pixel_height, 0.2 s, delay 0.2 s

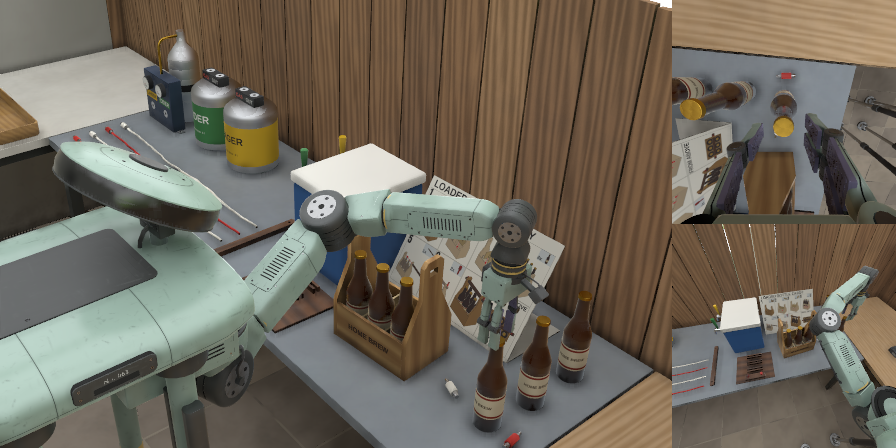R 320 1010 1239, 0 100 0, -74 0 -68, 52. Base. Camera 1261, 0 53 85, 100 0 0

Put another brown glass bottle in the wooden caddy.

R496345212 B500500500
